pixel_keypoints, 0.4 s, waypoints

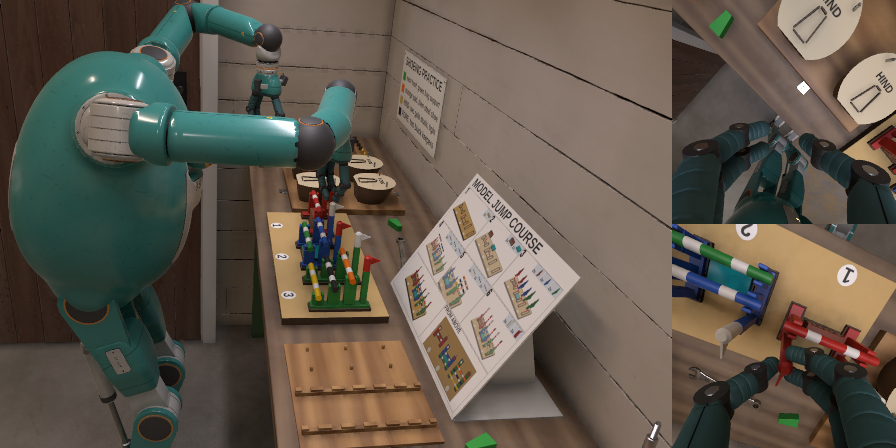R -7 -70 1461, -7 90 42, -57 -38 73, 3, tips 0 -12 145, 12 9 146, -12 7 146. L -192 -266 1695, -8 90 43, 80 31 -51, 28, tips 0 23 145, 12 -22 146, -12 -22 147. Base. Camera 685, 9 -90 -42

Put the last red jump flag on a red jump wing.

R500385501500461500492454503t500499500i500501500m500501500 L431288500437356499422349501t500501500i500500500m500500500 B500500500
